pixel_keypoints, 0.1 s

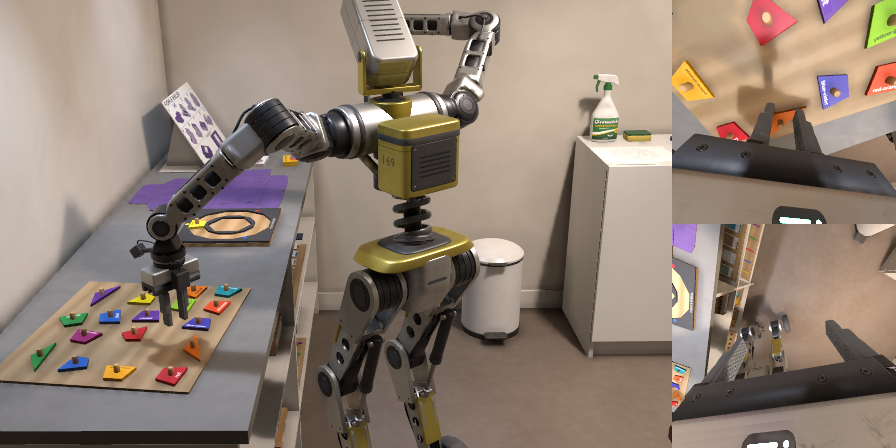R 141 -379 2264, 3 94 35, 83 -22 51, 110. L -333 192 1585, 3 93 36, 69 -28 67, 28. Base. Camera 794, -3 -94 -35

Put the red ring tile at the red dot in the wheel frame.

R546247500 L331577464348653464326663467 B500500500
